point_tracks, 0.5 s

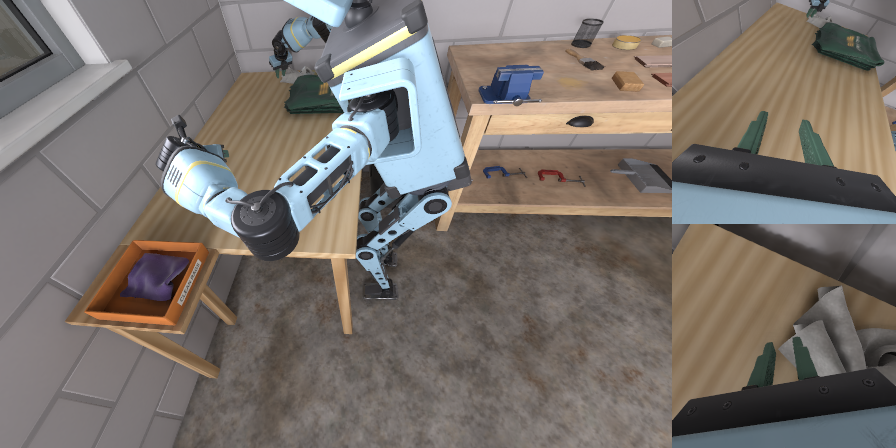R -304 -820 1534, -21 25 95, 81 -49 31, 25. L -351 -203 821, -1 -26 96, 100 -10 -2, 45. Base. Camera 1481, -8 -63 -77
0: (280.0, 55.5, 1.421)
1: (275.9, 74.7, 1.527)
2: (283.1, 72.0, 1.541)
10: (195.9, 155.1, 0.705)
11: (226.2, 152.7, 0.820)
12: (204.4, 155.0, 0.822)
base: (0.000, 0.000, 0.000)

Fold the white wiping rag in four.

0: (279.0, 60.9, 1.436)
1: (275.7, 79.7, 1.544)
2: (282.7, 76.7, 1.557)
10: (195.7, 155.2, 0.705)
11: (226.1, 152.8, 0.820)
12: (204.3, 155.0, 0.822)
